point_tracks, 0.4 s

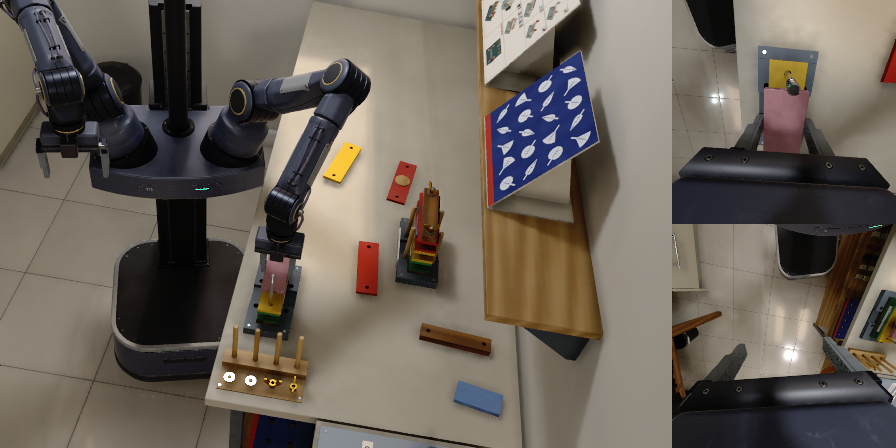R -559 -114 1605, -13 68 72, 98 -2 19, 110. L -144 109 1824, -12 68 72, 99 17 1, 56. Base. Camera 1535, 13 -68 -72
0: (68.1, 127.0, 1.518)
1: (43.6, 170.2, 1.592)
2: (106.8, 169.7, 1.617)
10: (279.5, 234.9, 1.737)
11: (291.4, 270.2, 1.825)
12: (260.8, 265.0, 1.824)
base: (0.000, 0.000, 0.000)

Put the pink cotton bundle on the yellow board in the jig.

0: (68.1, 127.0, 1.518)
1: (43.6, 170.2, 1.592)
2: (106.8, 169.7, 1.618)
10: (279.0, 236.6, 1.741)
11: (289.9, 271.5, 1.828)
12: (261.6, 266.7, 1.828)
